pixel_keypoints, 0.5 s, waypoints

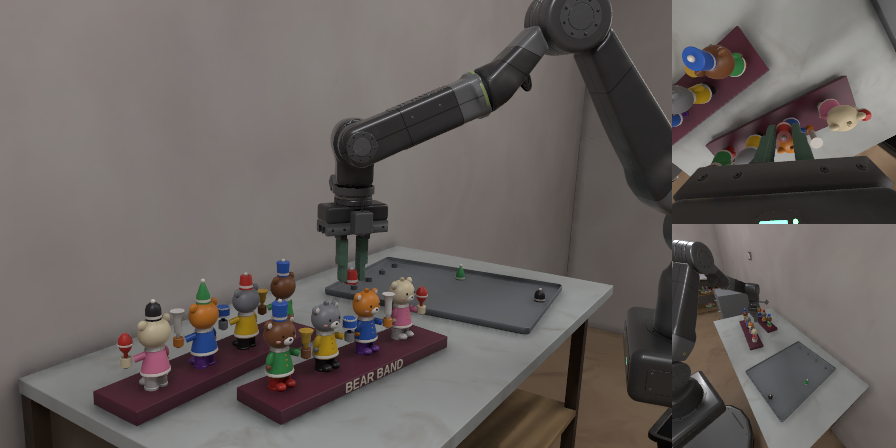R 26 84 1088, -2 98 21, 92 -7 40, 22. Base. Camera 458, 2 -98 -21

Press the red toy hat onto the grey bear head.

R493472409482588409501582414 B500500500
